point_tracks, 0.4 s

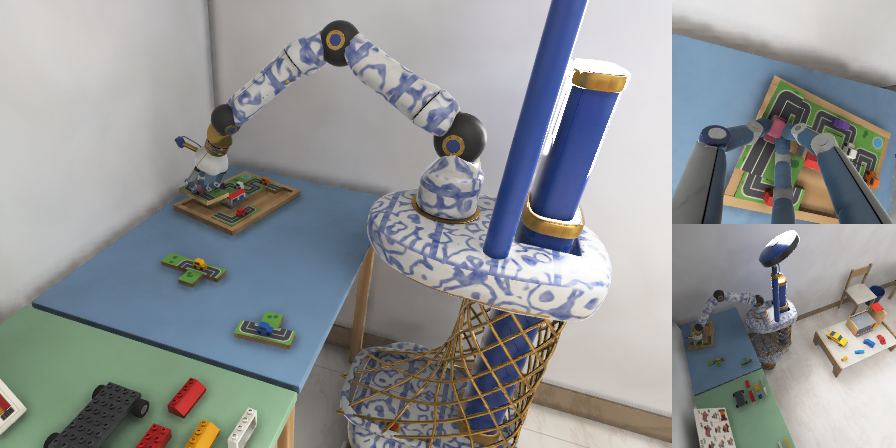R -375 -108 1298, -44 58 69, 60 -39 70, 7, tips 0 -24 146, 5 1 147, -5 1 147. Base. Camera 1436, 7 -86 -51
0: (211.9, 155.4, 1.216)
1: (197.1, 186.0, 1.289)
2: (204.9, 182.8, 1.308)
3: (0.000, -0.024, 0.146)
4: (0.005, 0.001, 0.147)
5: (-0.005, 0.001, 0.147)
base: (0.000, 0.000, 0.000)

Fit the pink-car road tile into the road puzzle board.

0: (213.7, 159.0, 1.241)
1: (196.5, 190.3, 1.306)
2: (206.1, 185.6, 1.334)
3: (0.000, -0.009, 0.139)
4: (-0.018, -0.010, 0.131)
5: (0.018, -0.010, 0.130)
